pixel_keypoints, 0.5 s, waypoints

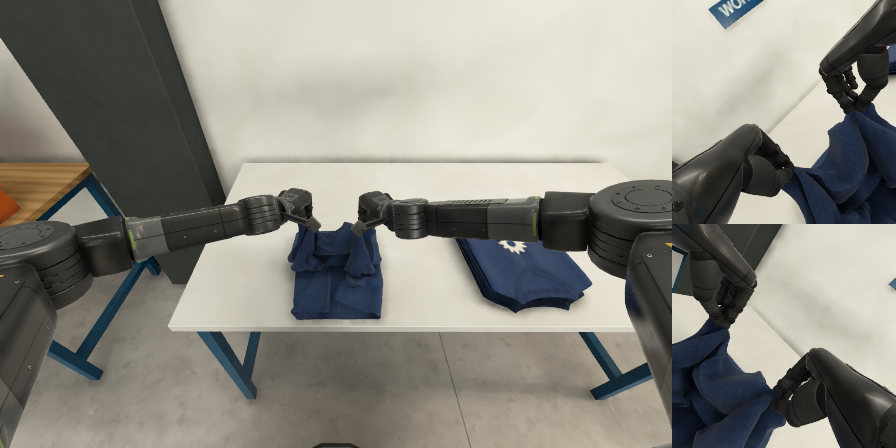R 76 -7 749, -12 46 88, -33 -85 40, 0, tips 16 33 124, 22 48 125, 5 48 126, -13 47 121, -27 49 109. L -79 -14 741, 11 46 88, -31 86 -41, 0, tips 14 -43 123, 20 -49 125, 2 -49 126, -13 -47 122, -28 -49 109. Base. Head 0 43. Camera 678, 0 -73 -69

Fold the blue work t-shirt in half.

R542471476532513477528499482t502531487i496483492m500491495r500501500l500500500 L454467472465510474468496478t505475488i499516493m503509495l500499500 B500500500
